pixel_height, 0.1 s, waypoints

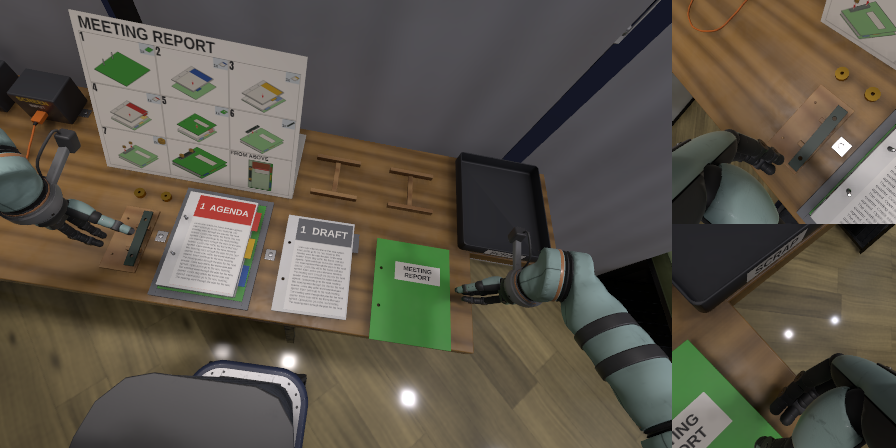R 332 619 150, -69 72 9, 71 70 -10, 20, tips 13 23 104, 17 56 105, 4 56 105. L -302 529 207, 63 77 -9, 76 -64 -11, 81, tips 13 10 103, 18 -89 104, 3 -90 105. Base. Camera 679, 11 90 42, 99 -12 0

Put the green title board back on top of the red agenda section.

R456294037499500487499t499500500i500500501m500500500 L111233150500500500500t500500500i500500500m500500500 B500499500
